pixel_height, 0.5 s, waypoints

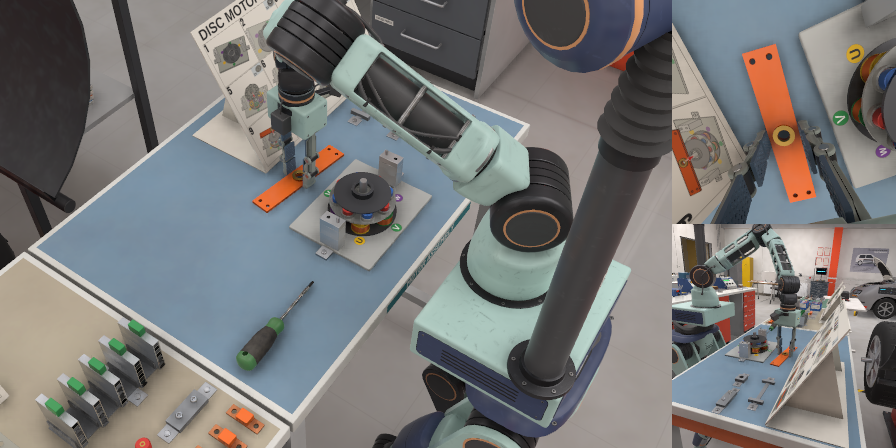R -61 1016 1046, 0 100 0, 74 0 -68, 39. Base. Camera 1039, 1 75 67, 100 -1 0

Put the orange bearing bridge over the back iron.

R302144092500498499491 B500500500
